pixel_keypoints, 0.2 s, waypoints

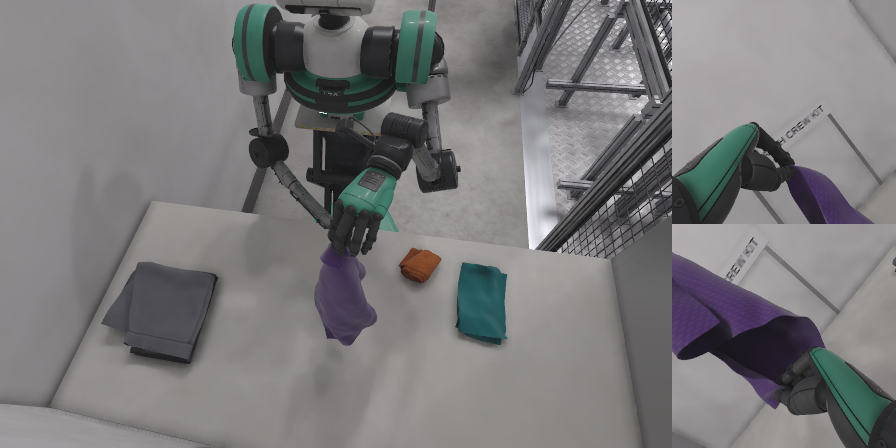R 58 195 967, 67 61 -42, -73 62 -28, 0, tips 15 42 124, 22 51 126, 3 47 126, -12 47 122, -28 49 110. L 8 34 632, -27 87 41, 42 -28 86, 0, tips 15 -40 125, 22 -51 126, 9 -53 127, -13 -48 121, -28 -49 109. Base. Camera 1950, -8 -49 -87

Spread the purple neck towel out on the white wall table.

R479564492516598497511607495t506538478i497476488m502489493r500500500l500501500 L526427499511523503507528503t506459477i496525487m496515492r500500500l500500500 B500500500
